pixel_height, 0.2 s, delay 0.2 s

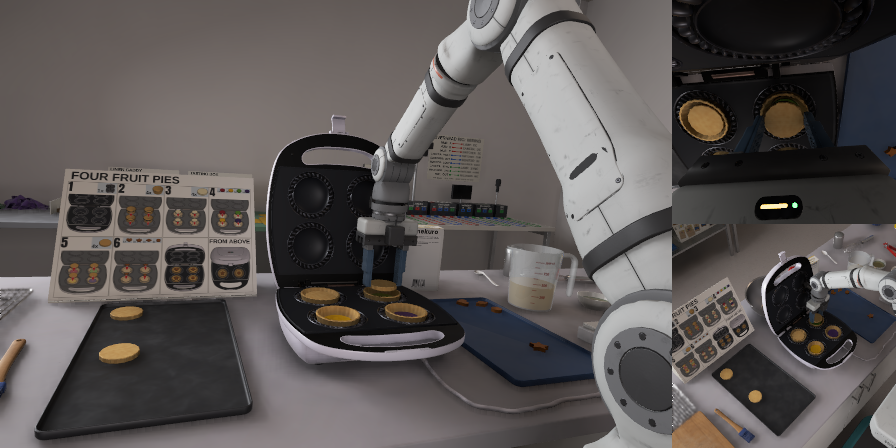R 108 228 829, -1 100 0, 95 1 31, 55. Base. Camera 327, 1 15 99, 100 -7 0

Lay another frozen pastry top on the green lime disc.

R381283089501500500496 B500500500
